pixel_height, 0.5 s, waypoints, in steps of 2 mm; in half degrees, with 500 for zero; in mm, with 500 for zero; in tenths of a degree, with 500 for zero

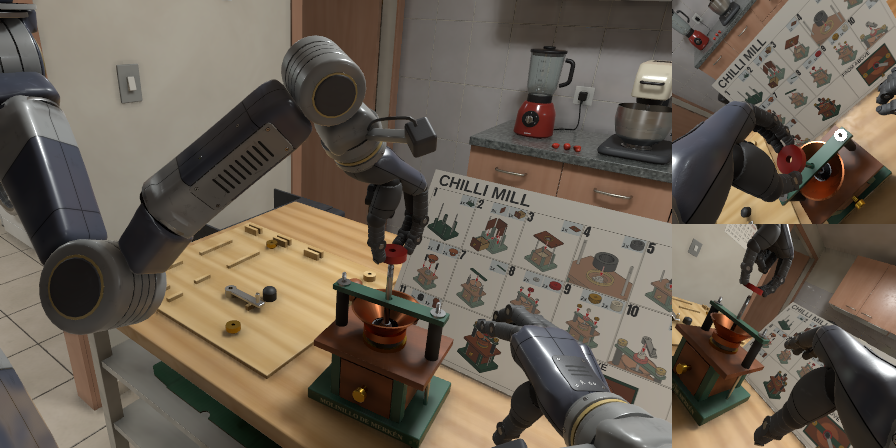R 184 358 416, -17 75 64, 1 -64 76, 96, tips 15 -12 123, 21 106 124, 4 106 125, -13 107 122, -28 104 102. L 81 269 549, 0 100 1, -72 0 -69, 30, tips 15 -22 125, 24 -67 126, 6 -67 125, -10 -43 56, -22 -42 51. Base. Camera 1392, 1 40 92, 100 -3 0

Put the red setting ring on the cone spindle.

R495378517500500500500 L393252557500500500485t502488498i499507498m500504499r500500500l501501500 B501500500
